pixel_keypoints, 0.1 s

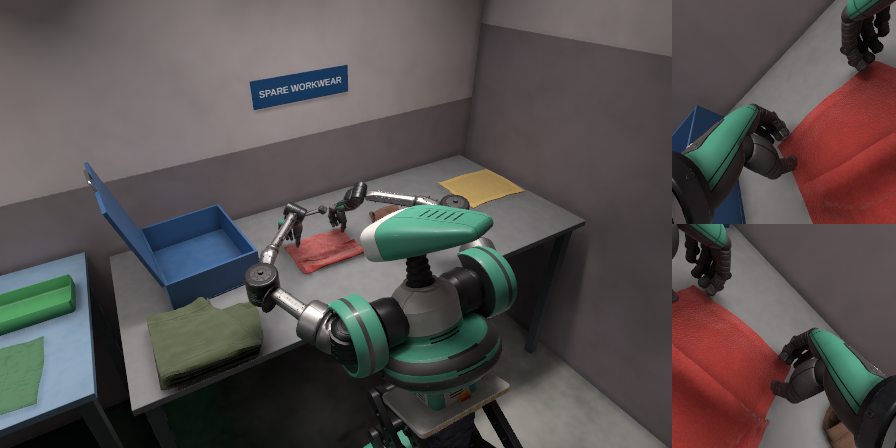R 9 10 1718, 2 82 57, -60 -45 66, 35, tips 15 22 125, 21 72 125, 4 72 125, -12 71 122, -28 74 109. L -151 61 1655, 2 82 57, 33 53 -78, 34, tips 15 -22 124, 21 -72 125, 4 -72 125, -12 -72 122, -27 -74 109. Base. Camera 1003, -4 -84 -55

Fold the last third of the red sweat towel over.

R498457504503500505496493501t500500500i501500500m500500500r500500500l500499500 L454477503458522505455512500t500500500i500500500m500500500r500500500l500500500 B500500500
